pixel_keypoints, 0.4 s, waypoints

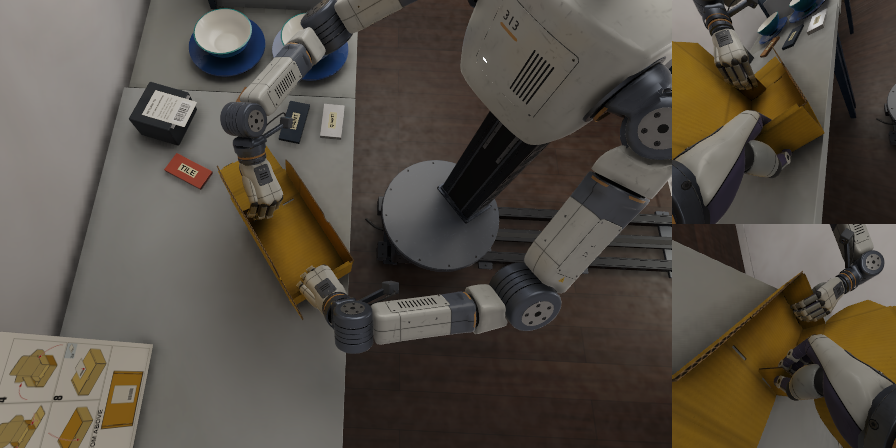R -173 -38 962, -31 51 80, 59 76 -26, 0, tips 16 42 124, 21 54 125, 3 52 125, -13 50 121, -27 52 108. L -21 145 929, -3 29 96, 56 80 -22, 4, tips 16 -47 120, 21 -65 124, 4 -67 123, -13 -68 121, -27 -70 109. Base. Camera 1728, 1 -33 -95

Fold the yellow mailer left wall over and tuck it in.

R435431505425471505430481505t499530484i498480490m501491495r501497499l500500500 L496597490493601496489592492t504473484i499519494m500505499r501503499l500501500 B500500500
